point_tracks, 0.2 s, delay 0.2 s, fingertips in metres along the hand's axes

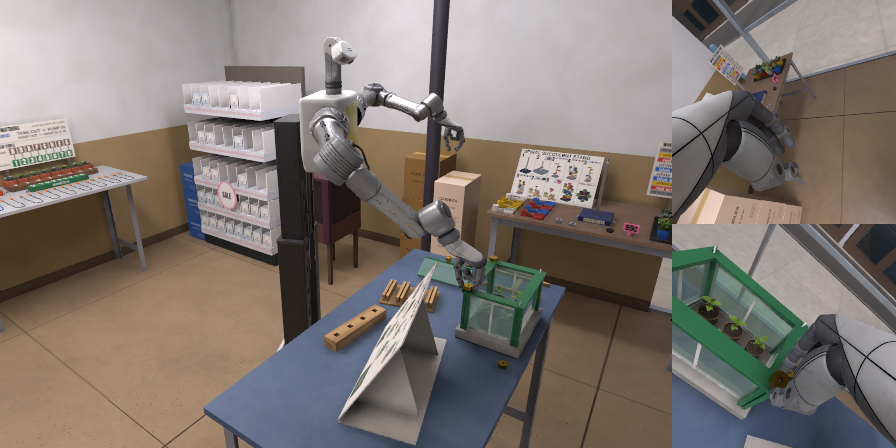R 392 180 1331, 2 93 38, 86 18 -48, 10, tips 15 31 135, 16 69 136, 7 47 80, -11 43 71. L 552 -359 2128, 2 93 37, -100 1 3, 18, tips 16 -34 134, 26 -68 135, 7 -68 135, -11 -44 71. Base. Camera 851, -2 -93 -37
0: (471.5, 247.0, 1.286)
1: (462.6, 282.6, 1.339)
2: (472.8, 285.1, 1.324)
3 thumb: (0.015, 0.031, 0.135)
4 index: (0.016, 0.069, 0.136)
5 middle: (0.007, 0.047, 0.080)
6 ring: (-0.011, 0.043, 0.071)
10: (453.8, 121.3, 2.084)
11: (447.9, 147.1, 2.129)
12: (455.9, 146.9, 2.128)
13 thumb: (0.016, -0.034, 0.134)
14 index: (0.026, -0.068, 0.135)
15 middle: (0.007, -0.068, 0.135)
16 ring: (-0.011, -0.044, 0.071)
base: (0.000, 0.000, 0.000)

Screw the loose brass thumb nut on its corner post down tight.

0: (471.3, 247.2, 1.287)
1: (465.5, 282.5, 1.341)
2: (470.0, 285.5, 1.324)
3 thumb: (0.017, 0.052, 0.128)
4 index: (0.020, 0.047, 0.128)
5 middle: (0.007, 0.047, 0.075)
6 ring: (-0.011, 0.043, 0.067)
16 ring: (-0.011, -0.044, 0.072)
